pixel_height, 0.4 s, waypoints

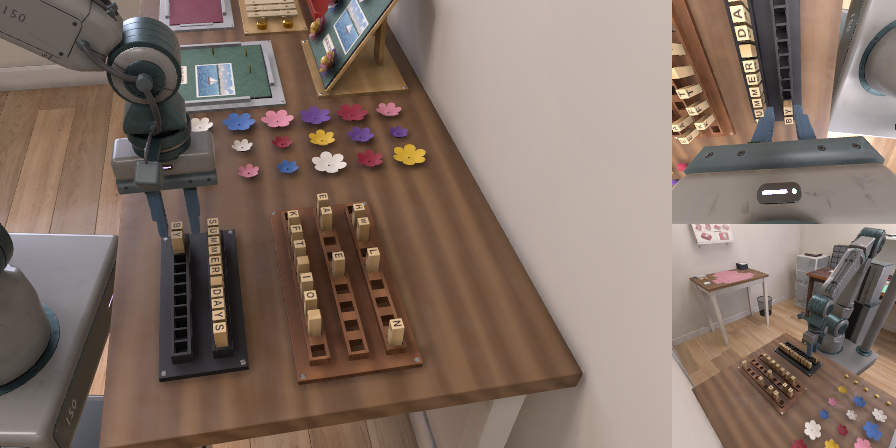R -183 538 577, 1 100 0, -98 1 -18, 28. Camera 611, 2 68 73, 100 -3 0

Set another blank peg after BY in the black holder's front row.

R298243080500500500500
